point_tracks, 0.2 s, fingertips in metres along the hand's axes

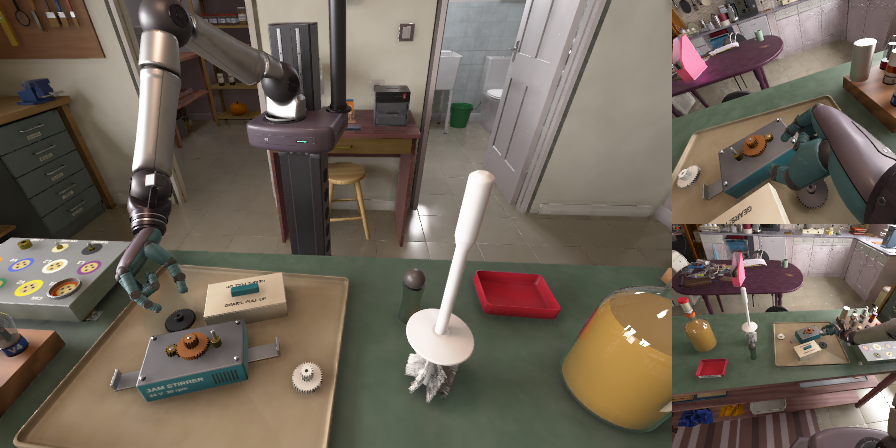R -301 129 564, 66 76 1, -55 48 -68, 22, tips 15 21 124, 15 72 125, 7 44 73, -10 40 63, -21 39 59. Base. Camera 536, -2 -82 -57
0: (122.7, 244.7, 0.563)
1: (177.3, 287.9, 0.578)
2: (156.1, 302.8, 0.550)
3 thumb: (0.015, 0.021, 0.124)
4 index: (0.015, 0.072, 0.125)
5 middle: (0.007, 0.044, 0.073)
6 ring: (-0.010, 0.040, 0.063)
7 little: (-0.021, 0.039, 0.059)
base: (0.000, 0.000, 0.000)

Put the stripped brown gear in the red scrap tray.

0: (116.0, 261.8, 0.518)
1: (182.3, 300.1, 0.548)
2: (163.4, 318.4, 0.516)
5 middle: (0.007, 0.044, 0.074)
6 ring: (-0.010, 0.040, 0.065)
